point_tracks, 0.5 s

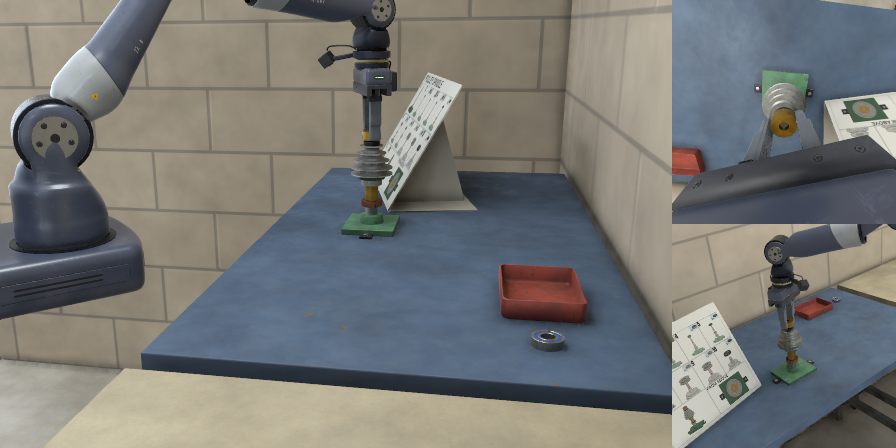R 68 -174 1353, 1 96 27, -20 -26 95, 34. Base. Camera 382, -1 -96 -27
0: (370.8, 67.1, 1.321)
1: (374.4, 133.6, 1.327)
2: (367.4, 129.7, 1.378)
base: (0.000, 0.000, 0.000)

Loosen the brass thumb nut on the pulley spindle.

0: (370.5, 67.6, 1.320)
1: (375.5, 134.8, 1.320)
2: (366.5, 129.6, 1.385)
